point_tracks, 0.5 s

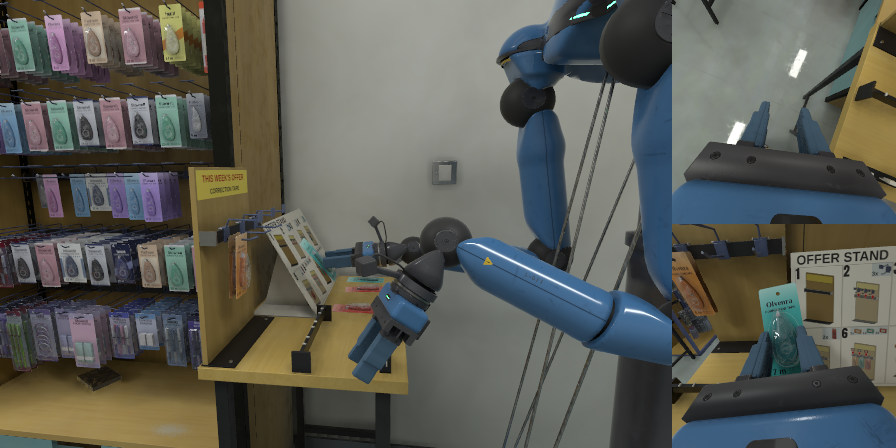R -19 95 986, -99 11 13, 9 -27 96, 36. L 39 212 561, -55 83 7, -9 -14 99, 40. Base. Camera 410, -2 -99 -14
0: (372.7, 253.9, 0.970)
1: (326.8, 262.4, 0.959)
2: (329.1, 254.8, 1.012)
10: (405.3, 298.0, 0.553)
11: (357.7, 352.7, 0.591)
12: (364.0, 373.0, 0.531)
base: (0.000, 0.000, 0.000)

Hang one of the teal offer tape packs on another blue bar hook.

0: (354.7, 265.6, 0.881)
1: (305.2, 256.3, 0.877)
2: (306.6, 254.0, 0.897)
10: (405.2, 298.1, 0.553)
11: (357.7, 352.7, 0.591)
12: (363.9, 373.0, 0.531)
